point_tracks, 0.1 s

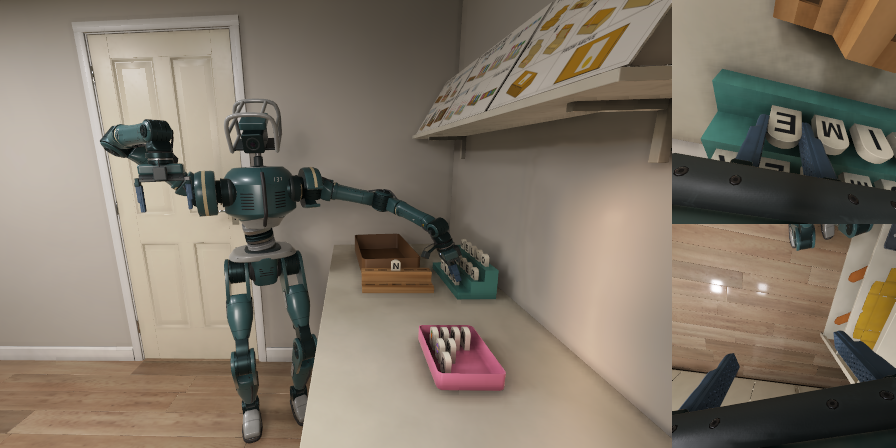R -489 -51 882, 3 98 22, 94 -10 33, 110. L 462 200 1172, 39 90 19, 3 -21 98, 35. Base. Camera 1315, -2 -98 -21
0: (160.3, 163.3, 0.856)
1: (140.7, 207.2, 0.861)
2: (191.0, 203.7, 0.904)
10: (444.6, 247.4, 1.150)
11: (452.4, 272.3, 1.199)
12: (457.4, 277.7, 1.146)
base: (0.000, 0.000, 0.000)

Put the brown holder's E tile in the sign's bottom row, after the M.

10: (444.6, 248.1, 1.151)
11: (452.7, 273.5, 1.195)
12: (456.9, 277.9, 1.151)
